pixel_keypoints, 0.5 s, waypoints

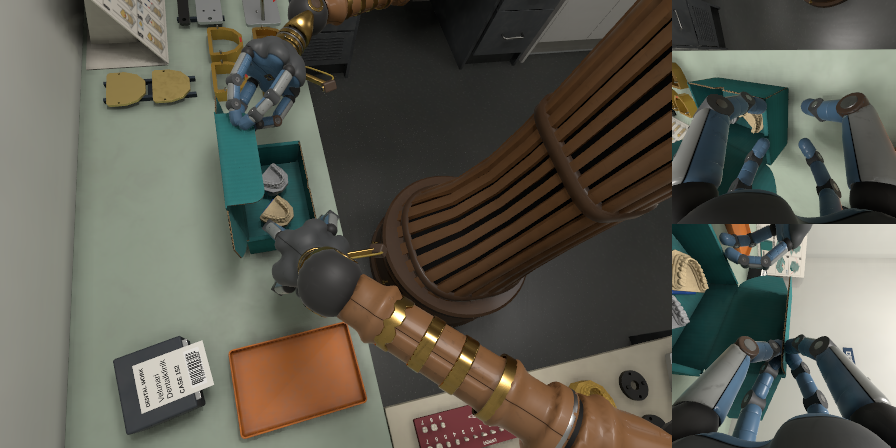R -168 -184 694, -39 86 -32, -58 -50 -64, 2, tips 0 -10 177, 12 1 177, 2 11 177, -10 -1 177. L -66 47 747, -21 -9 97, 78 59 22, 73, tips 0 47 179, 47 0 179, 0 -46 179, -47 0 179. Base. Camera 1624, 12 -39 -91

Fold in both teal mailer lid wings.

R436242435417337469408331480t501527480i466496473m494467474r534503473 L473550509485557508445514508i496501500m498498501r500500500 B500500500
